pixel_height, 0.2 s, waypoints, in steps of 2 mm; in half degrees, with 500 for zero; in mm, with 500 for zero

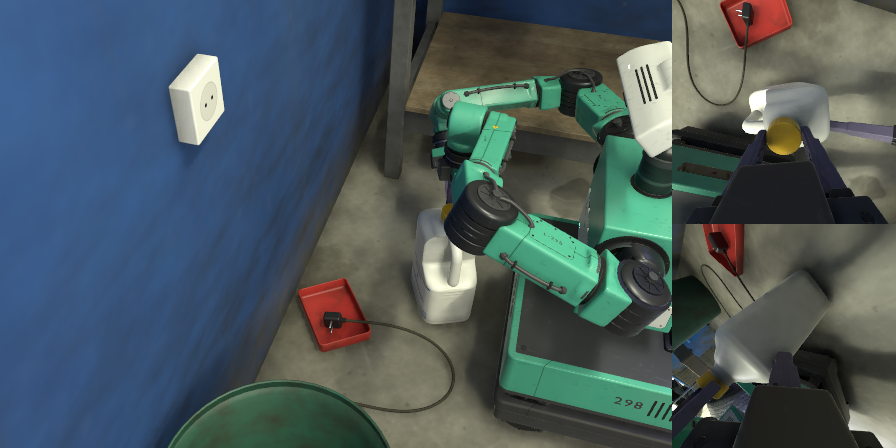R 267 1065 1170, 7 64 -76, 67 54 51, 0. L 243 981 1067, 0 100 -1, -5 1 100, 46. Camera 1250, 0 69 72, 100 0 0

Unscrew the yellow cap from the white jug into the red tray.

R453209092500500500500 L452211135500456500490
